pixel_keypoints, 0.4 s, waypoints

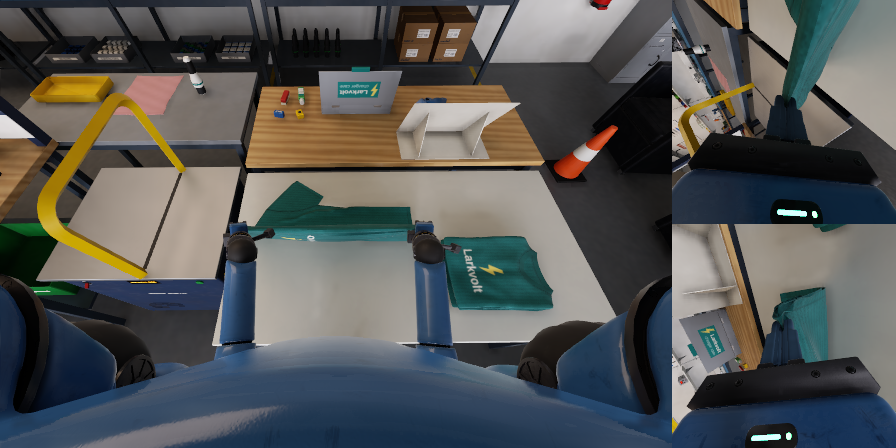R 284 15 869, 20 -27 94, 0 96 27, 4. L -330 20 867, -38 -25 89, 0 96 27, 4. Base. Head 0 60. Camera 953, 0 -50 -87

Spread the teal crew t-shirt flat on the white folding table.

R584546511581525511581531508 L405547510404532508403527512 B500500500
